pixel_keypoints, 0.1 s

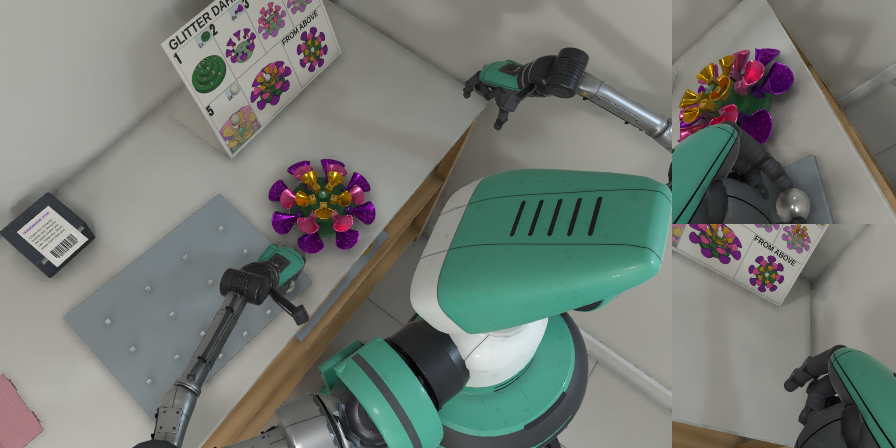R 291 -230 1150, -7 44 89, -59 -74 33, 52, tips 15 1 125, 15 92 126, 6 43 74, -10 40 66, -22 39 59. L -96 119 1174, -7 44 90, -55 74 -40, 14, tips 15 -25 125, 15 -65 126, 6 -43 74, -10 -40 66, -21 -39 59. Camera 1938, 8 -44 -89

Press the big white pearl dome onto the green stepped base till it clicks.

R664264500t501500499i500500500m500500500r500500501l500500500 L452553500449592503455581498t502483495i503518494m501500497r500500497l500500497
